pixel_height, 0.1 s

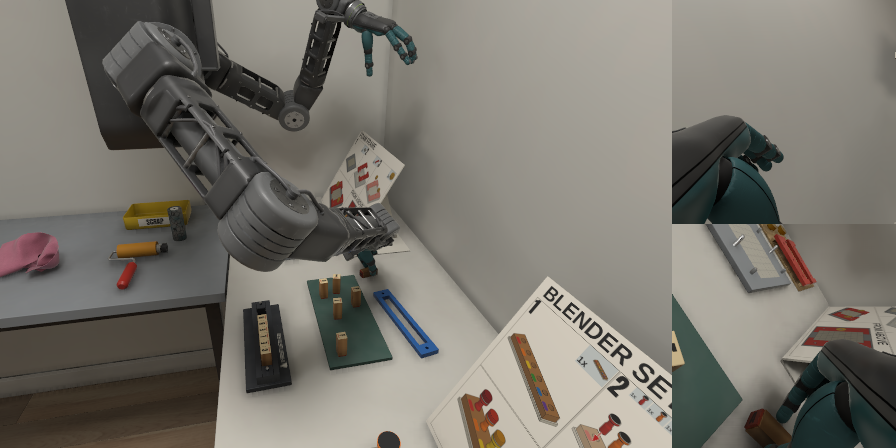R 88 537 839, 29 94 19, -42 -6 91, 13, tips 15 26 125, 16 63 126, 6 44 74, -10 40 66. L 131 64 1031, 34 94 -3, -74 29 61, 96, tips 15 12 123, 21 -106 124, 4 -106 125, -13 -107 122. Base. Camera 562, 0 44 90, 100 -1 0

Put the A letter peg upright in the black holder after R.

R367268017501501501492t499505500i500493500m500500500r500500500 L387065497 B500500500
